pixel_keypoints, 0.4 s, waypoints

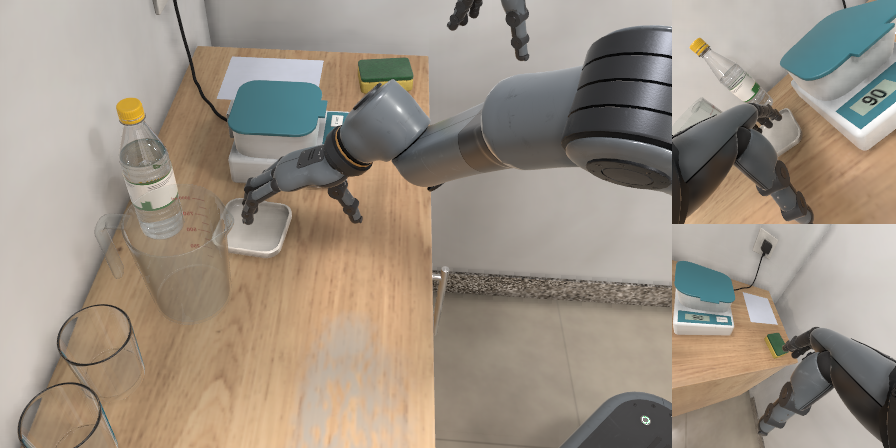R 221 -273 931, 1 69 73, -64 -55 53, 96, tips 17 -13 122, 29 106 124, 6 107 125, -18 107 121. L -44 -19 912, -2 68 74, 98 15 -11, 96, tips 17 25 116, 30 -118 116, 6 -120 117, -19 -119 114. Camera 1549, -1 -69 -73

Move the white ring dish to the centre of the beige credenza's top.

R666116500 L456384501497490501418471502t500500500i500501500r500500500
